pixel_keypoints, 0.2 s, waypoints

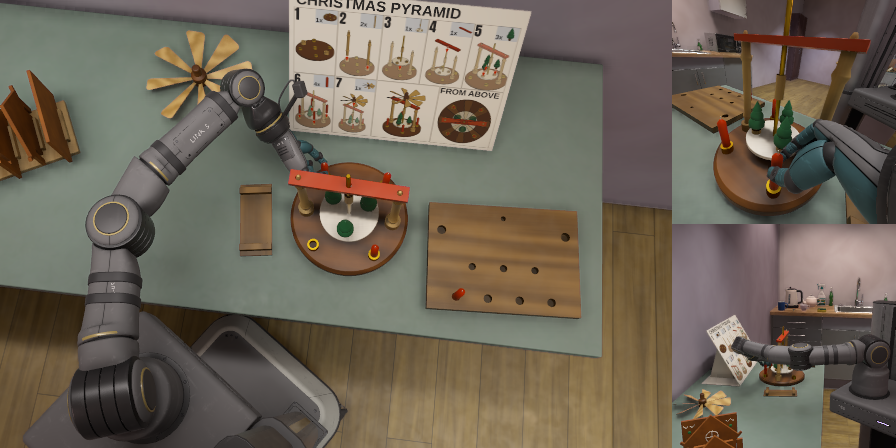R -25 -107 1183, 62 16 77, 10 96 -28, 2, tips 14 29 103, 13 50 105, 6 38 53. Base. Camera 1192, -1 -27 -96

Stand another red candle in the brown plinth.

R444395508485412507486424509t501515494i502486495m500500500 B500500500
